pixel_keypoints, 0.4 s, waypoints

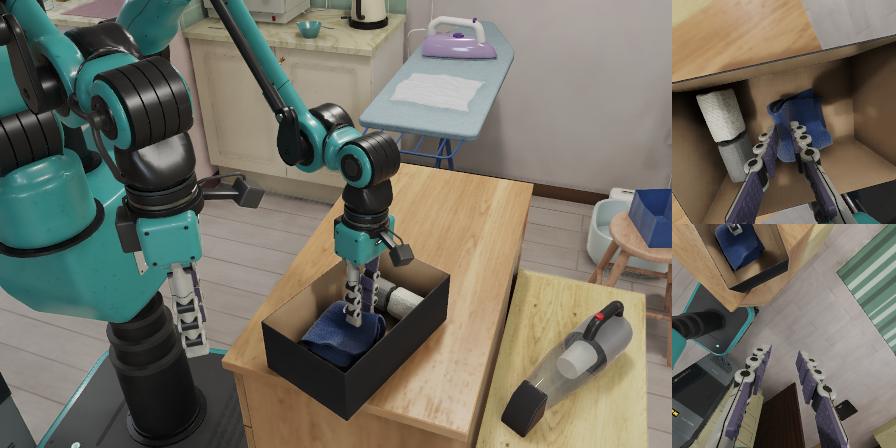R -153 108 656, 4 82 57, 22 55 -80, 39. L 38 133 948, -2 86 51, -65 38 -66, 18. Camera 715, -4 -82 -57

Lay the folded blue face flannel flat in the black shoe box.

R338514500 L514561402501678407531637429
